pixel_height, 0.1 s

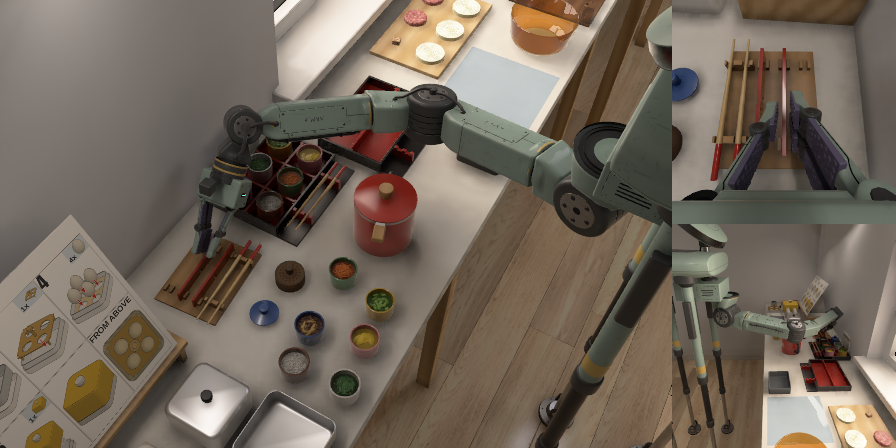R -243 1198 872, -30 72 -62, -90 0 44, 13. Base. Camera 1247, 0 79 61, 100 -1 0

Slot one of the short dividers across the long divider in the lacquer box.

R207249036500500500500 B500500500
